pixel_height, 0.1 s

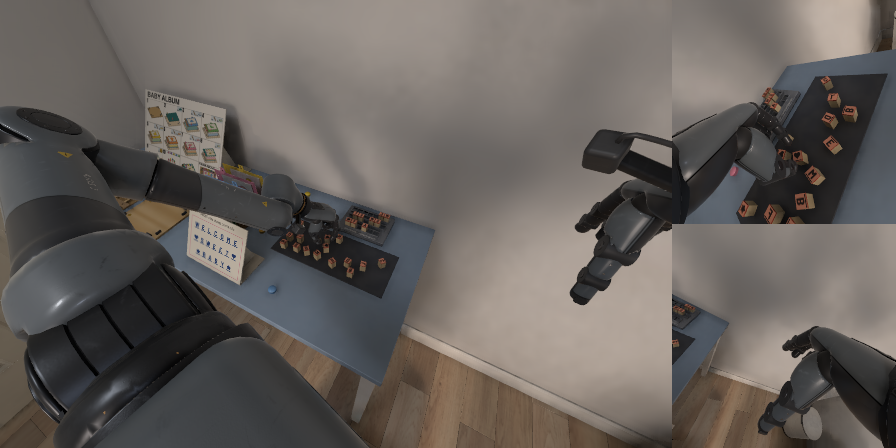R 294 240 181, 0 100 0, 65 0 76, 96, tips 17 -13 122, 29 106 123, 6 107 125, -18 107 121. L -32 564 496, 0 100 -1, -86 -1 -51, 11, tips 17 -27 123, 25 -65 125, 6 -44 75, -13 -40 66. Camera 622, 0 72 70, 100 0 0

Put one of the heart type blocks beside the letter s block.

R590256382 L325238051500501500500t500501500i500500500m500500500r500500500
